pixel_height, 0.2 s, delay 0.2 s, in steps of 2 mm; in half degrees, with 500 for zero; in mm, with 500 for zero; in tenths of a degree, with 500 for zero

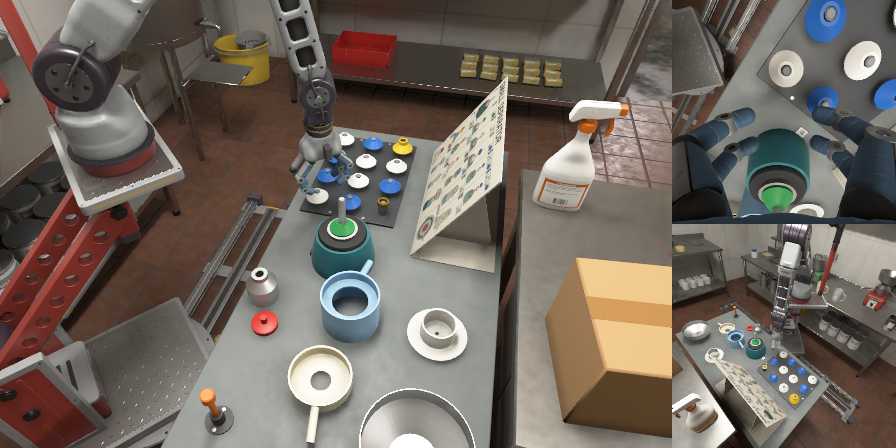R -52 730 863, 0 100 -1, 91 0 41, 59, tips 19 -37 138, 18 38 138, -18 38 138, -18 -37 138. Base. Camera 1625, -2 71 70, 100 3 0

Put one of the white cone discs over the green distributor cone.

R316182425501483500501t500501499i500500500m500499500r500500500 B500500500
